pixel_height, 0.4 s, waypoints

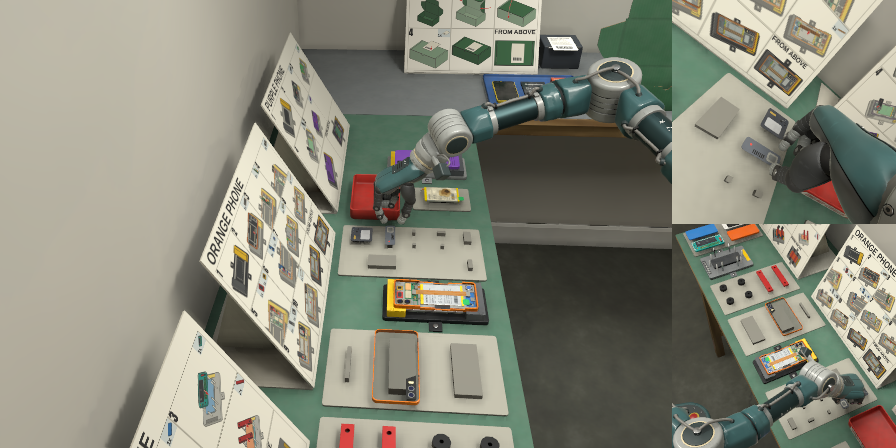R 104 789 1100, 0 100 0, -100 0 8, 10, tips 15 29 125, 15 64 125, 6 43 74, -10 40 66, -22 39 60. Base. Camera 833, -1 59 81, 100 2 0

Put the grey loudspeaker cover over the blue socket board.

R389227029500499500499t500500500i500501500m501500499r500500500l500499500 B500500500
